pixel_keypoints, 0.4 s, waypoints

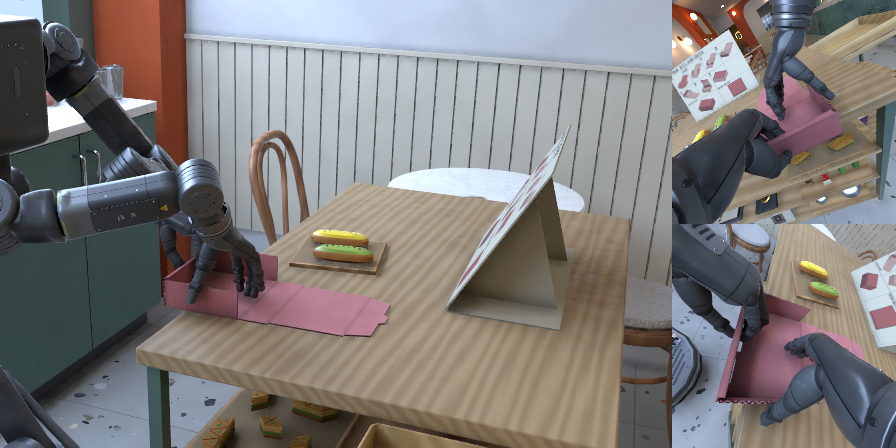R -199 115 1380, -22 94 27, 61 -8 78, 96, tips 15 -13 123, 21 106 124, 3 107 125, -12 107 122, -28 103 103. L -261 90 1458, 13 99 8, -94 10 32, 4, tips 15 -42 122, 20 -60 124, 4 -62 124, -13 -61 121, -27 -64 109. Base. Camera 1443, 4 -95 -32

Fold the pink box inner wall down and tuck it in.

R396510503354614500404602502t500500500i500500500m504493502r500500500l500502499 L361477494351574499361577501t504473485i499514494m500501500r500504499l501502500
